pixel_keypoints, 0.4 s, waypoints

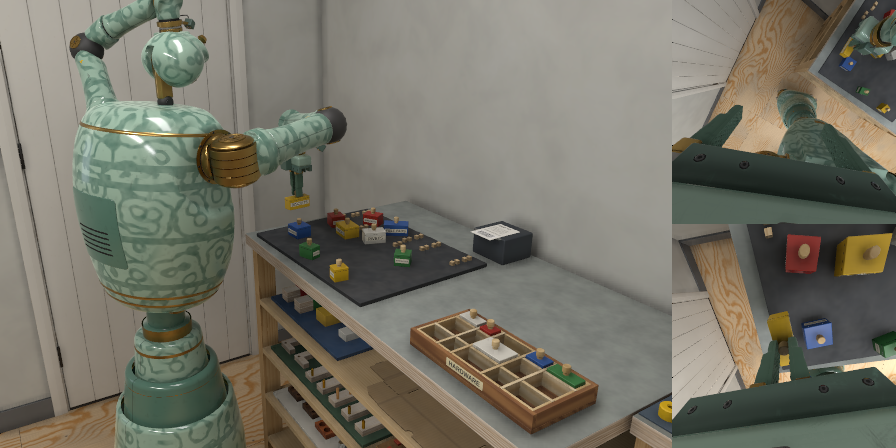R -120 -100 1877, 2 94 34, 57 27 -77, 14. L -449 -423 1735, 8 91 41, 77 21 -60, 110. Base. Camera 680, -1 -94 -34

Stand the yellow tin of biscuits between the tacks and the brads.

R460394500460450497462451502 L337213499359280499331276499 B521435501
